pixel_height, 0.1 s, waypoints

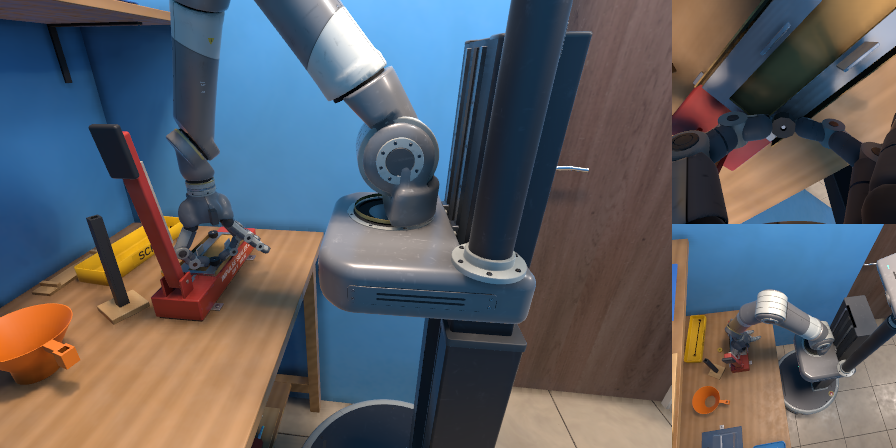R -293 432 714, 0 100 0, 80 0 59, 22, tips 0 -24 158, 30 121 160, 0 21 160, -30 119 162. Base. Camera 511, 0 43 90, 100 1 0

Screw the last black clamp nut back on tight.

R214260079500497500484t500505496i500502498m500491494r500504496 B501500500
